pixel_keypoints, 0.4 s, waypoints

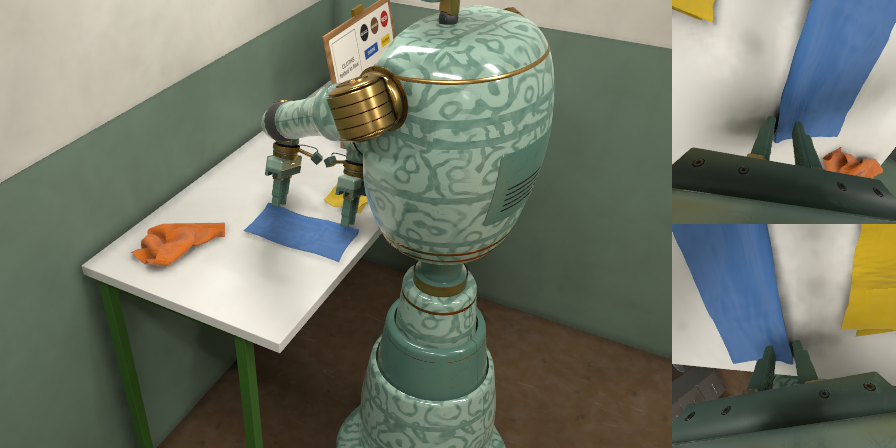R 31 -8 1842, -15 94 30, 42 -21 88, 25. L -150 -61 1921, -15 94 29, -41 21 -89, 25. Base. Camera 1075, 0 -82 -57

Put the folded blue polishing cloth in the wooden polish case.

R515409488507481495514471498 L447386482440456489448446492 B500500500
